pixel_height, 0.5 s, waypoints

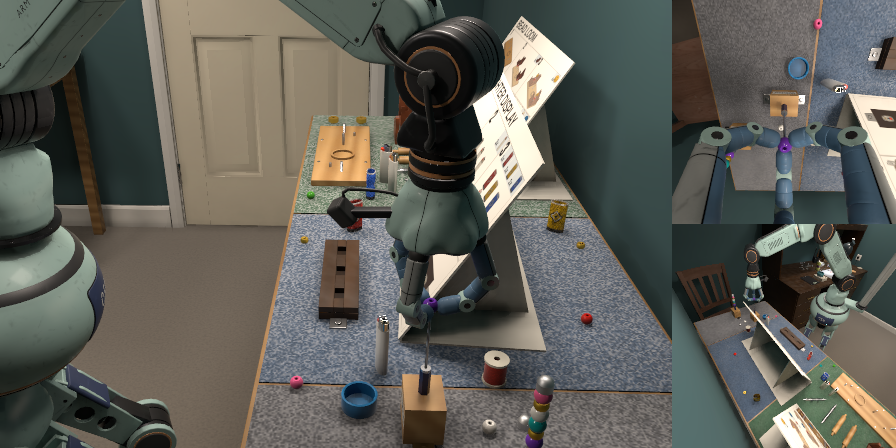R 95 391 538, 0 100 0, 51 0 86, 12, tips 0 -13 132, 12 7 132, -12 7 132. Base. Camera 548, 0 47 88, 100 0 0

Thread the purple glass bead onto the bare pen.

R426349109500500500488t500502499i496498498m504498498
